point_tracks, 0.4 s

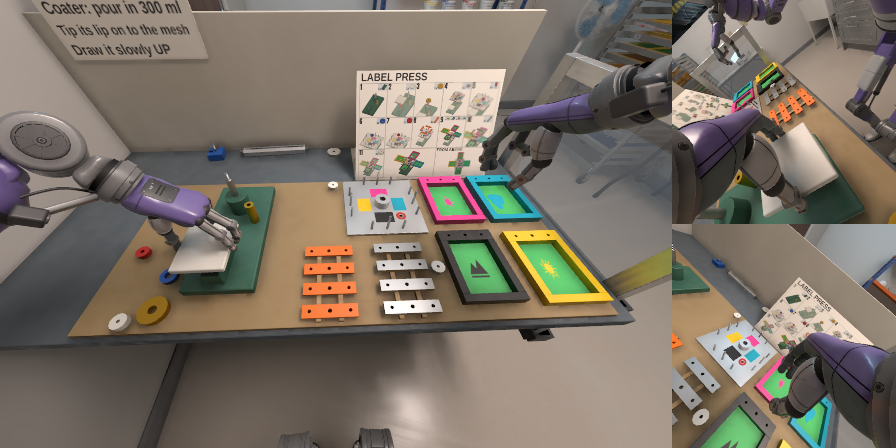R 285 -88 384, 0 65 76, -30 -73 62, 39, tips 15 20 124, 24 74 125, 6 73 125, -10 40 66. L -246 36 419, 1 62 78, -100 4 -3, 90, tips 15 6 124, 24 -99 125, 6 -100 125, -10 -42 56. Base. Head -2 50. Camera 464, 0 -65 -76
0: (552.6, 95.7, 0.293)
1: (514.7, 182.0, 0.366)
2: (488.6, 161.9, 0.402)
3: (0.015, 0.020, 0.124)
4: (0.024, 0.074, 0.125)
5: (0.006, 0.073, 0.125)
6: (-0.010, 0.040, 0.066)
10: (165.3, 195.9, 0.325)
11: (173.6, 243.3, 0.418)
12: (233.4, 240.8, 0.421)
13: (0.015, 0.006, 0.124)
14: (0.024, -0.099, 0.125)
15: (0.006, -0.100, 0.125)
16: (-0.010, -0.042, 0.056)
base: (0.000, 0.000, 0.000)
head: (-0.044, 0.868)

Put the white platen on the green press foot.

0: (552.5, 95.8, 0.293)
1: (514.7, 182.0, 0.366)
2: (488.6, 161.9, 0.403)
3: (0.015, 0.019, 0.124)
4: (0.024, 0.073, 0.125)
5: (0.006, 0.074, 0.125)
6: (-0.010, 0.040, 0.067)
10: (171.4, 203.4, 0.338)
11: (182.1, 247.7, 0.430)
12: (232.3, 245.5, 0.432)
13: (0.016, -0.028, 0.126)
14: (0.023, -0.081, 0.127)
15: (0.006, -0.084, 0.125)
head: (-0.045, 0.868)
